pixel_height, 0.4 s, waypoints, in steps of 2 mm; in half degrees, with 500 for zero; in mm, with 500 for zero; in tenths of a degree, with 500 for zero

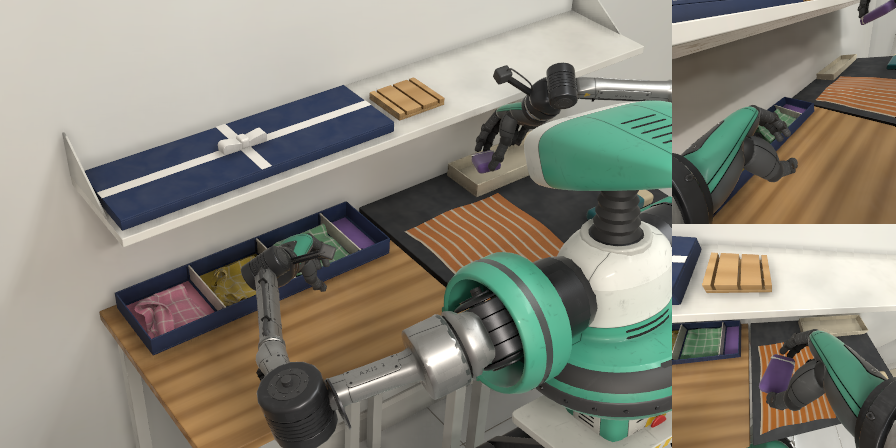R 291 1065 1629, -41 89 -20, -10 17 98, 65, tips 15 6 124, 24 86 125, 6 87 125, -10 42 57, -22 41 52. L -27 1205 1443, 40 88 26, 3 27 -96, 35, tips 15 -22 124, 24 -72 125, 6 -72 125, -10 -40 66, -21 -39 59. Base. Camera 2119, 0 60 80, 100 0 0

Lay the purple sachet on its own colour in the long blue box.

R433211468520463513485t500507500i500497500m500495500r500499501l500500500 L320273457500500500499t500500500i500500500m500500500r500500500l501500500
